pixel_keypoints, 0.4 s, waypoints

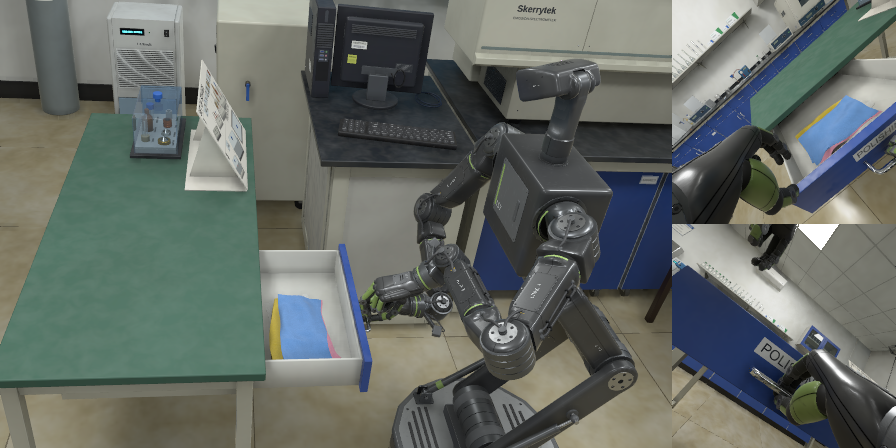R 66 253 1867, -88 46 16, -46 -69 -56, 0, tips 15 41 123, 22 49 124, 6 47 123, -10 43 56, -22 41 51. L 102 208 1627, -28 80 53, 96 23 15, 35, tips 14 -22 124, 23 -72 125, 7 -71 125, -10 -40 66, -21 -39 60. Base. Camera 1918, 9 -83 -55

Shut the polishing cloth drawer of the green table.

R554608498516640498513633498t502521491i499493497m499494497r500500500l500500500 L558572500555634500530625500t500500500i500501500m500500500r500500500l500500500
